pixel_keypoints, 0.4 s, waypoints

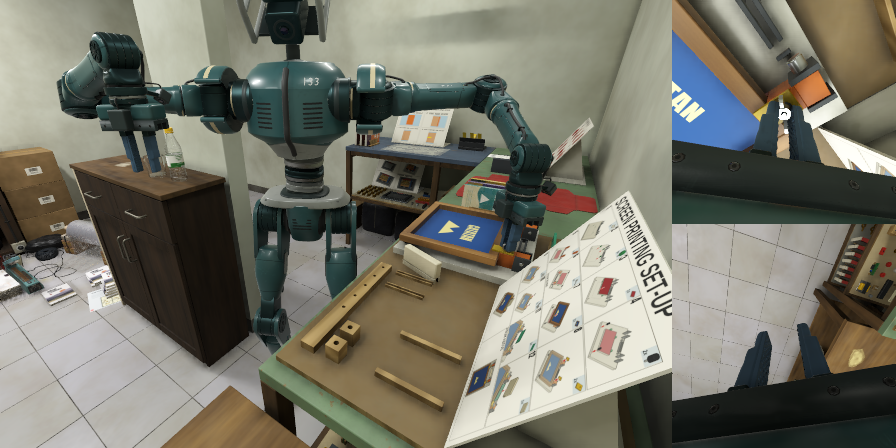R -398 -122 648, 1 91 41, 100 2 -8, 29. L 417 49 748, 1 91 42, 12 42 -90, 12. Base. Camera 450, -1 -91 -42

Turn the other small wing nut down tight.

R295321500 L682459499668531510672527487 B500500500
